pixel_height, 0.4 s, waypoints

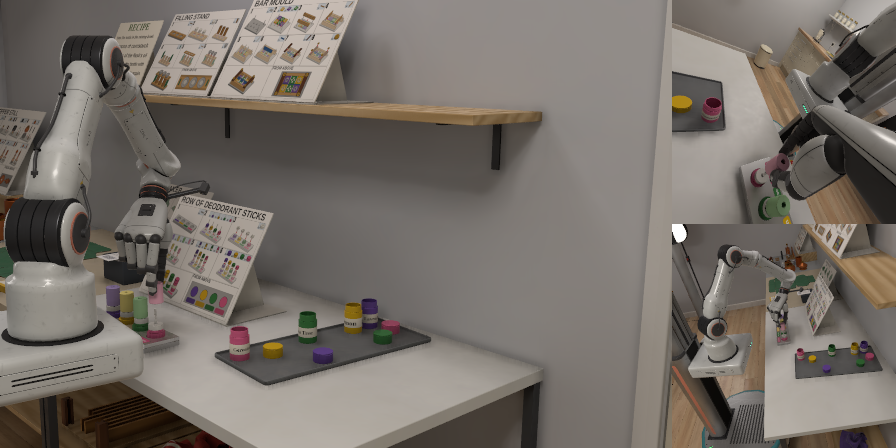R -402 482 1790, 1 100 -3, -6 -3 -100, 14, tips 21 41 177, 22 90 178, 10 63 89, -14 60 80, -31 59 72. Base. Camera 626, 0 19 98, 100 -1 0

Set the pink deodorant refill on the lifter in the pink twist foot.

R153286137500500502486t501511497i501490498m500500500r500500500l501499501 B500500500
